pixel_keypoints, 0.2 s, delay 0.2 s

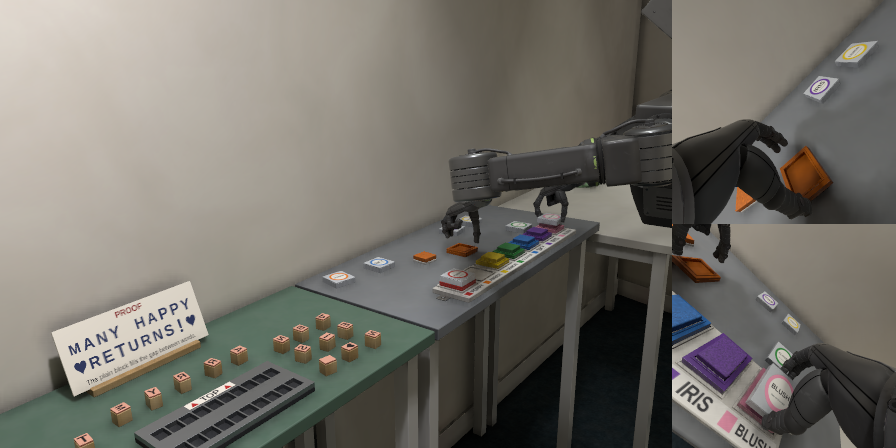R 585 -20 1716, 5 96 29, -75 -16 65, 48, tips 11 8 105, 19 69 105, 5 69 105, -9 36 47, -18 35 43. L 324 30 1614, 5 96 29, 71 17 -68, 68, tips 13 1 105, 20 -79 106, 5 -79 106, -8 -34 55, -18 -33 50. Base. Camera 555, -5 -96 -29

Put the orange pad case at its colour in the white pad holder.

R714423501721490503702486498t504543485i498476495m499476492r500499500l500500500 L625449500638521502611513498t500500500i500500500m500500500r500500500l500500499 B500500500
